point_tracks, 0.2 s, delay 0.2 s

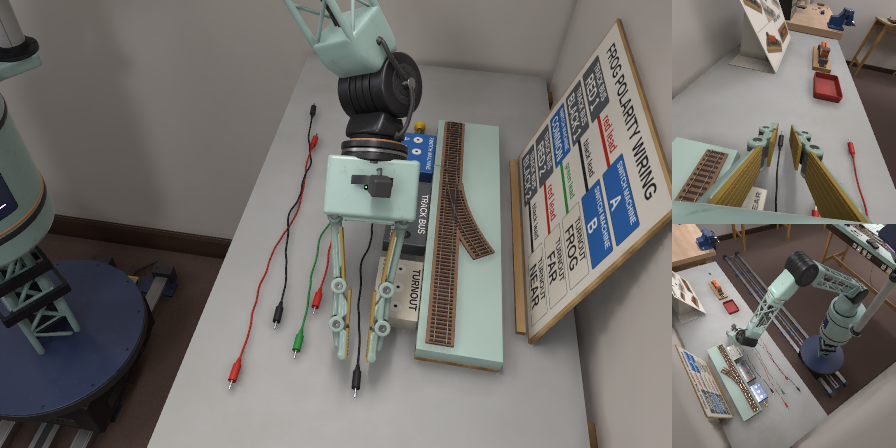R 29 155 766, -9 100 -1, -99 -9 5, 24. Base. Camera 1595, 0 -69 -73
0: (364.9, 249.9, 0.767)
1: (373.8, 341.6, 0.765)
2: (340.6, 338.4, 0.767)
base: (0.000, 0.000, 0.000)

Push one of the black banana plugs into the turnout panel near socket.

0: (364.8, 262.0, 0.785)
1: (374.2, 352.3, 0.778)
2: (341.5, 349.2, 0.781)
